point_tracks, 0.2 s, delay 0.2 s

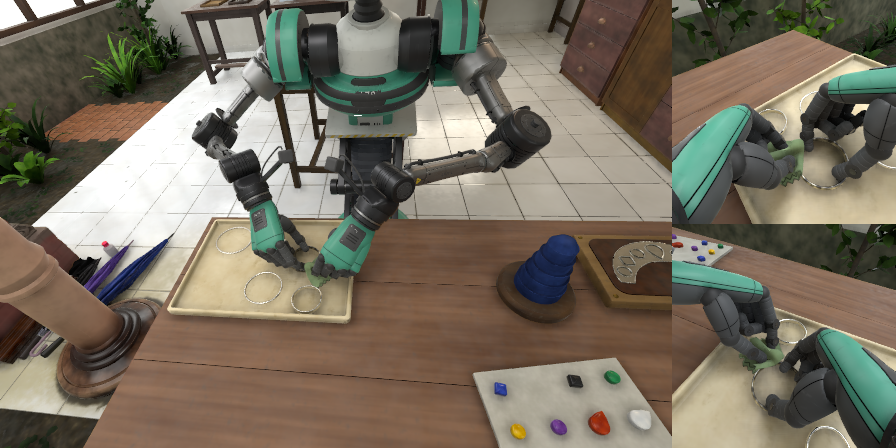R -70 68 645, 56 59 58, -1 71 -71, 19, tips 17 23 124, 16 70 124, 7 44 74, -10 40 66, -21 39 60. L -32 84 620, -38 50 78, 42 -66 62, 0, tips 16 -43 123, 16 -59 124, 7 -45 62, -10 -43 56, -22 -42 51. Base. Camera 515, -9 -71 -70
0: (261.3, 221.3, 0.576)
1: (302.4, 248.3, 0.659)
2: (300.7, 262.7, 0.632)
3: (0.017, 0.023, 0.124)
4: (0.016, 0.070, 0.124)
5: (0.007, 0.044, 0.074)
6: (-0.010, 0.040, 0.066)
7: (-0.021, 0.039, 0.060)
10: (342.7, 237.5, 0.526)
11: (321.3, 261.3, 0.626)
12: (316.8, 268.8, 0.614)
13: (0.016, -0.043, 0.123)
14: (0.016, -0.059, 0.124)
15: (0.007, -0.045, 0.062)
16: (-0.010, -0.043, 0.056)
17: (-0.022, -0.042, 0.051)
base: (0.000, 0.000, 0.000)

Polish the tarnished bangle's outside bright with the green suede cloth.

0: (262.4, 222.3, 0.578)
1: (304.1, 240.9, 0.678)
2: (300.6, 272.7, 0.618)
3: (0.013, -0.008, 0.122)
4: (0.014, 0.102, 0.122)
10: (342.3, 237.8, 0.527)
11: (320.9, 261.5, 0.627)
12: (316.5, 268.9, 0.615)
13: (0.016, -0.050, 0.121)
14: (0.017, -0.052, 0.122)
16: (-0.011, -0.043, 0.056)
17: (-0.022, -0.042, 0.050)
